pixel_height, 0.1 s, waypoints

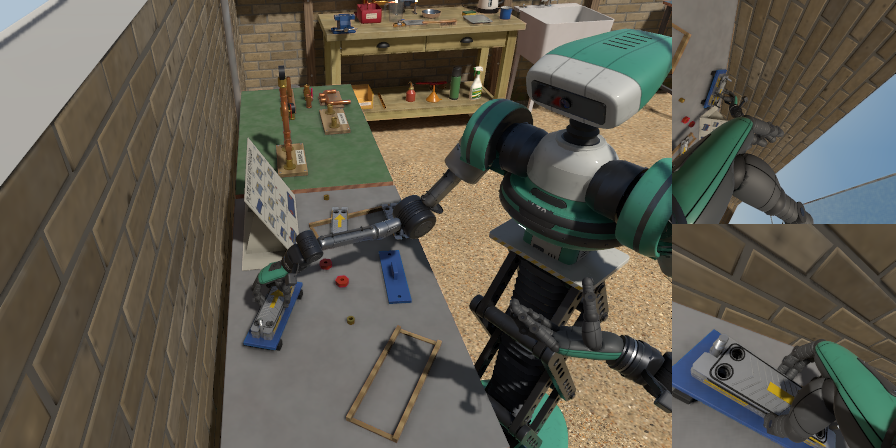R -190 962 990, -2 100 0, -98 -1 22, 51, tips 15 13 124, 23 79 125, 6 79 125, -10 42 56, -22 42 51. L 337 580 596, -45 -77 46, 84 -54 -8, 96, tips 15 12 123, 21 -106 124, 4 -106 125, -13 -107 122, -28 -104 102. Base. Camera 1028, -1 58 81, 100 2 0

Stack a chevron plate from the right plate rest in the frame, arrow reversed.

R272304055500499500486t500513499i500495500m500493498r501499501l500500500 L551297448499500499500 B500500500
